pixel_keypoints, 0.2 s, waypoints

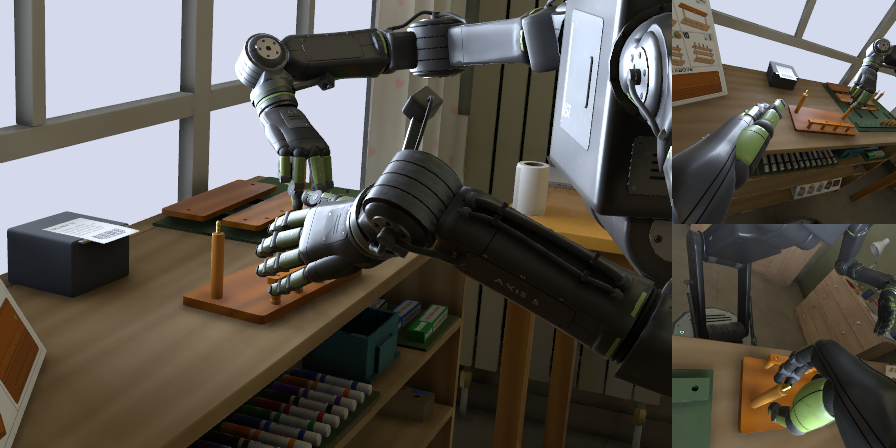R -43 -30 1556, -2 98 20, 56 18 -81, 23, tips 15 28 125, 23 66 126, 6 66 125, -10 40 66, -21 39 59. L 31 34 1091, 32 39 87, 92 8 -37, 29, tips 56 -104 74, 27 -143 97, 4 -153 102, -18 -145 97, -39 -122 87. Base. Camera 469, 6 -96 -26

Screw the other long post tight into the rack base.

R470344500463466496475470505t500509500i500496500m500491500r500500499l500500499 L490479500553552499507545500t501501501i500501501m500500501r500500499l500498497 B500500500
